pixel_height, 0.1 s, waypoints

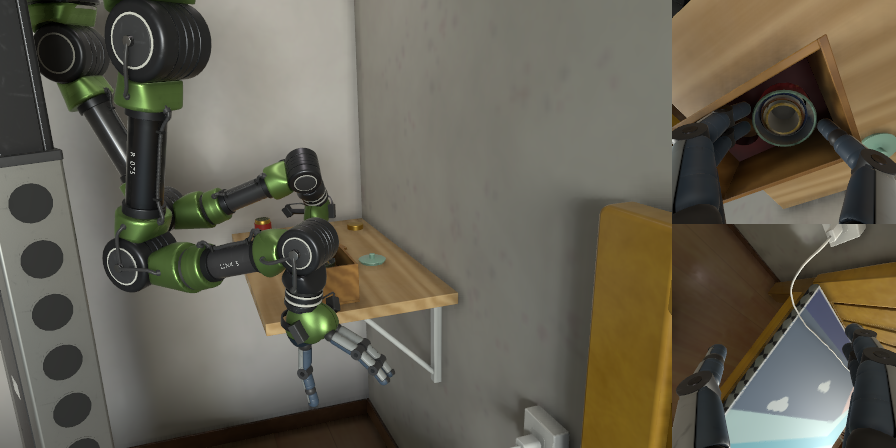R -7 494 794, 46 86 -21, 78 -50 -36, 126, tips 0 -75 146, 12 74 147, -12 74 147. L -59 444 1269, 0 100 0, 33 0 94, 74, tips 0 47 145, 12 -44 147, -12 -45 147. Base. Camera 515, -1 27 96, 100 5 0

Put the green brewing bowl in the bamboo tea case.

R345384021500499500500i500500500m500500500 L318245100500501500504t500503500i500499500 B500500500
